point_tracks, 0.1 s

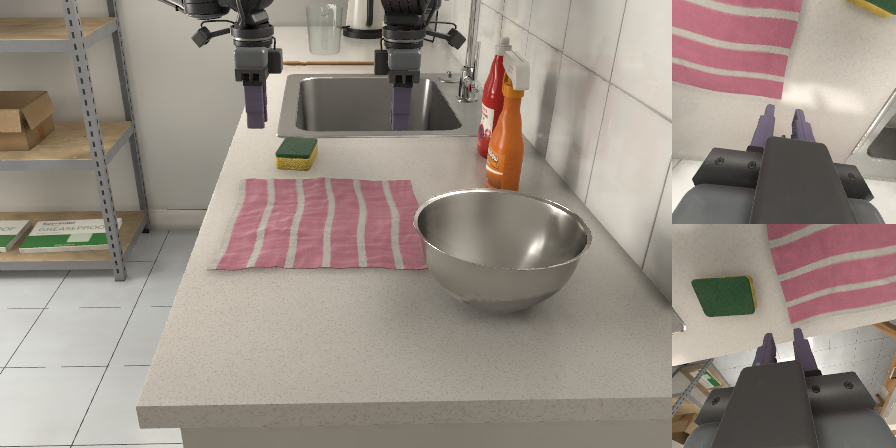R -134 -181 1061, 0 90 44, -2 44 -90, 28. L 108 -177 1058, 0 90 45, 2 -45 90, 27. Camera 444, 0 -89 -46
0: (252.0, 44.9, 1.008)
1: (258.2, 112.9, 1.083)
2: (254.3, 121.0, 1.040)
10: (402.3, 46.4, 1.005)
11: (397.8, 114.6, 1.079)
12: (399.9, 122.8, 1.037)

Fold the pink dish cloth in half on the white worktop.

0: (252.9, 58.6, 1.018)
1: (258.9, 125.0, 1.093)
2: (255.1, 133.6, 1.050)
10: (401.7, 60.2, 1.015)
11: (397.3, 126.7, 1.089)
12: (399.3, 135.4, 1.047)
